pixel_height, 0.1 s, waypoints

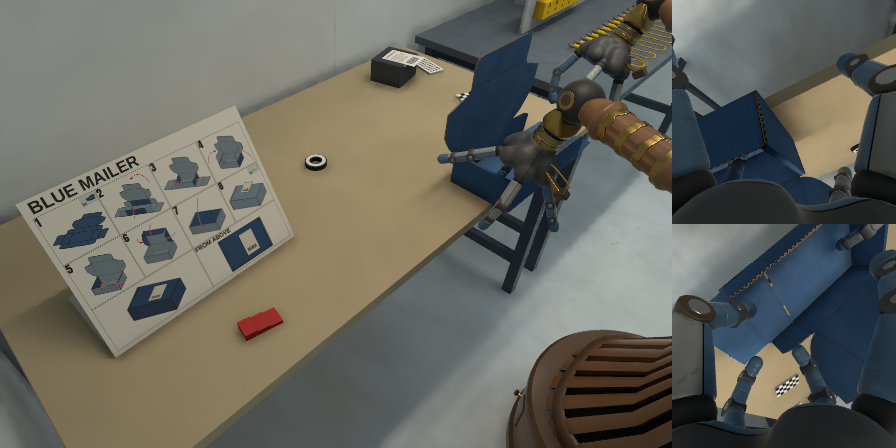R 574 619 1113, -52 85 -14, -74 -36 57, 70, tips 0 -60 179, 127 0 170, 0 30 179, -60 0 178. L 354 714 863, -34 93 15, -41 -1 -91, 169, tips 0 95 179, 146 0 158, 0 -94 179, -146 0 158. Base. Camera 748, -1 68 74, 100 1 0

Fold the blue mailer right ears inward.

R563104133490535477499t500501501i500500500m500500500r500500500 L491201020501500499501t500500500i499500500m500500500r499500499 B500501500
